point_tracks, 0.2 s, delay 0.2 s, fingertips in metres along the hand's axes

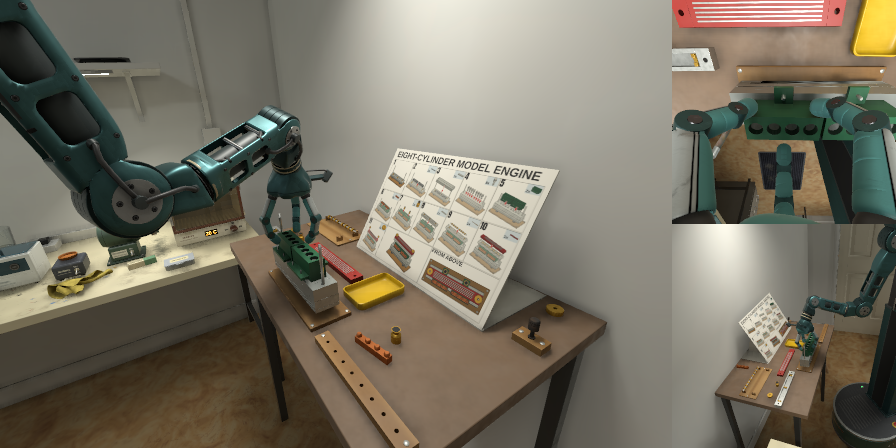R -95 22 691, 3 93 36, -1 36 -93, 63, tips 0 -40 153, 34 20 152, -35 20 153. Base. Camera 395, -7 -93 -37
0: (288.4, 180.3, 0.648)
1: (295.5, 225.8, 0.730)
2: (290.3, 240.2, 0.652)
3 thumb: (0.000, -0.040, 0.153)
4 index: (0.034, 0.020, 0.152)
5 middle: (-0.035, 0.020, 0.153)
base: (0.000, 0.000, 0.000)

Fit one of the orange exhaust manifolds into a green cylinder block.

0: (296.9, 157.9, 0.584)
1: (309.4, 205.8, 0.685)
2: (294.6, 227.8, 0.581)
3 thumb: (0.000, -0.056, 0.153)
4 index: (0.049, 0.028, 0.152)
5 middle: (-0.049, 0.028, 0.153)
